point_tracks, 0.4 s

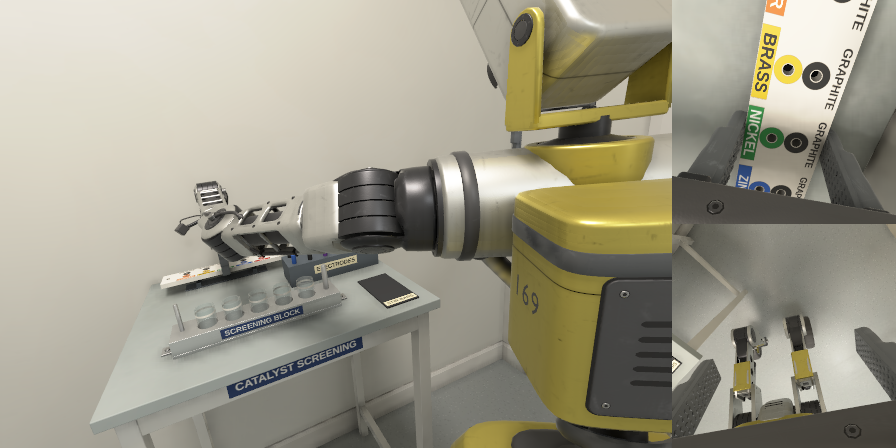R 438 -156 619, 11 96 27, 98 -6 -19, 110. L -311 119 846, 11 95 28, -38 -22 90, 58. Base. Camera 346, -11 -96 -27
0: (552.7, 84.3, 0.586)
1: (513.2, 150.6, 0.631)
2: (583.6, 143.8, 0.606)
10: (215.2, 224.8, 0.813)
11: (224.0, 260.8, 0.881)
12: (225.2, 270.3, 0.811)
base: (0.000, 0.000, 0.000)

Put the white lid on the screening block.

0: (553.2, 84.0, 0.585)
1: (513.6, 150.4, 0.631)
2: (584.1, 143.6, 0.606)
10: (211.6, 199.9, 0.768)
11: (221.2, 240.3, 0.832)
12: (222.1, 247.5, 0.770)
